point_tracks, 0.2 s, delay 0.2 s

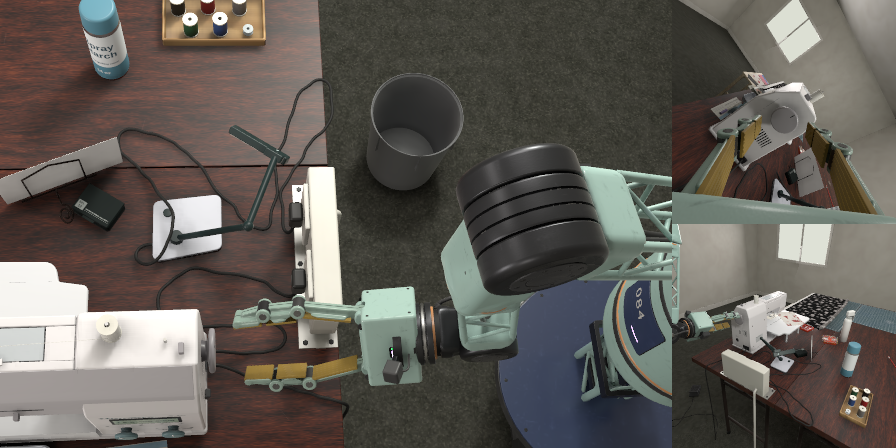R -119 181 1348, -99 9 9, -12 -88 -46, 88. Camera 1566, 9 -36 -93
0: (335.1, 339.6, 1.337)
1: (260.2, 375.4, 1.373)
2: (248.2, 315.6, 1.323)

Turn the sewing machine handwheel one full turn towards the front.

0: (331.5, 339.9, 1.341)
1: (255.8, 375.7, 1.373)
2: (244.9, 315.8, 1.323)
